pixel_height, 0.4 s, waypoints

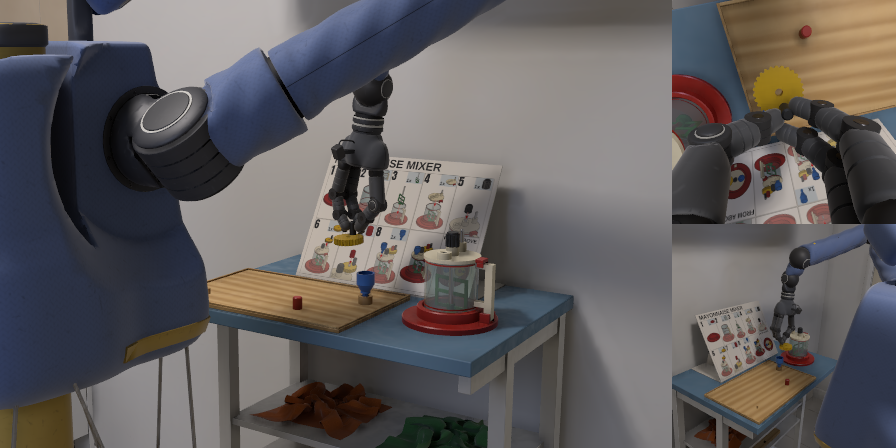R 41 341 1786, -10 99 6, -66 -11 74, 0, tips 0 -11 175, 15 14 179, -15 2 174. Camera 514, 0 19 98, 100 0 0

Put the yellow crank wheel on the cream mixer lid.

R428197223500500500500t500513494i500483493m500497499
